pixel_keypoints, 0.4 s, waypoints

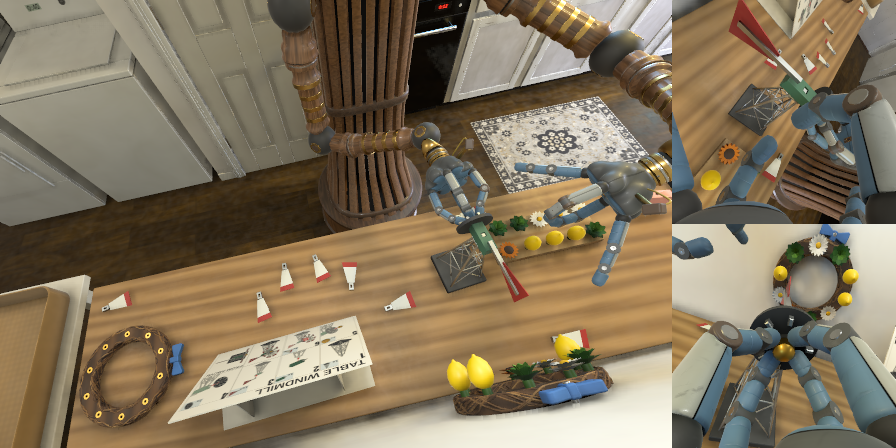R 341 -20 788, 26 85 -46, -84 44 33, 20, tips 0 -20 178, 20 0 179, 1 20 178, -20 0 178. L 468 -5 683, -68 50 54, -68 -17 -71, 30, tips 0 24 163, 146 0 158, 0 -25 163, -146 0 157. Base. Camera 1754, -9 -46 -88

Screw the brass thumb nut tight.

R612431501641481507622490496t500496500i504500500m500504500r496499500 L771451501707492503711498496t500500500i500500501m500500500r500500500 B500500500
